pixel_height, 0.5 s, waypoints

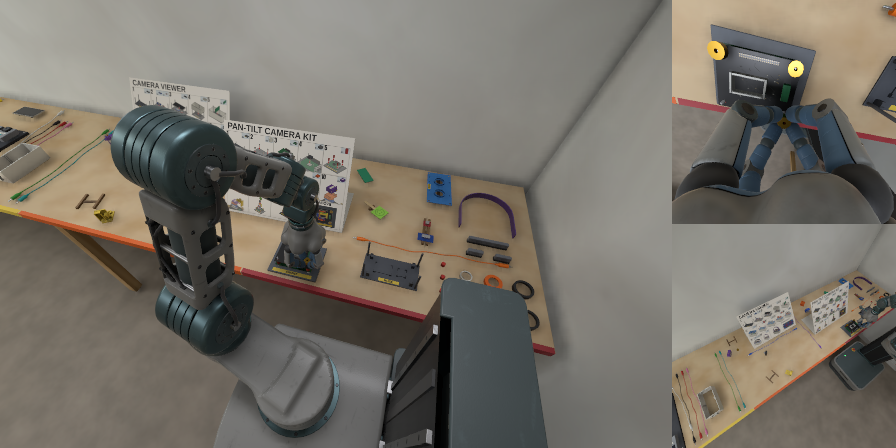R -80 676 434, 0 100 0, 67 0 -74, 14, tips 0 -16 157, 17 0 156, 0 17 157, -17 0 157. Base. Head -74 50. Camera 752, 0 77 64, 100 0 0

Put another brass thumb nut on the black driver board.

R306260067500500500486t500504498i497501498m500493497r504501498 B500500500
